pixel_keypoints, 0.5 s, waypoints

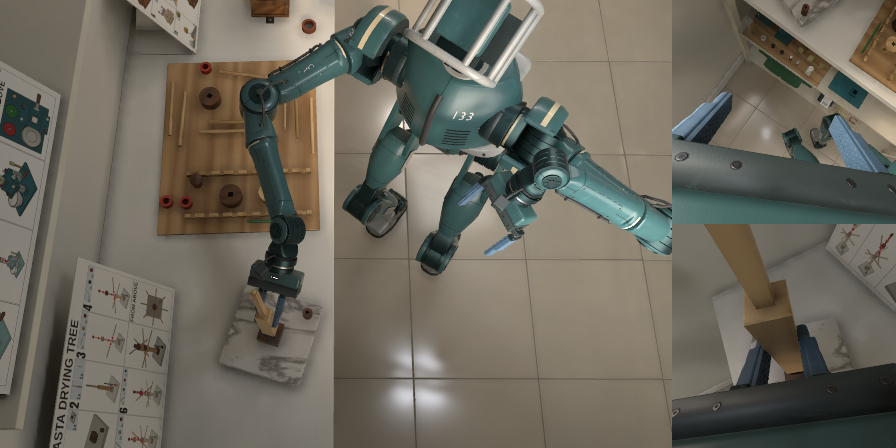R -152 208 1458, -24 94 26, -96 -27 10, 29. L 293 3 1367, -49 50 71, -39 -86 33, 110. Base. Camera 1614, 1 -35 -94

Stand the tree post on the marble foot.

R441570516434645516426641514 L679454500
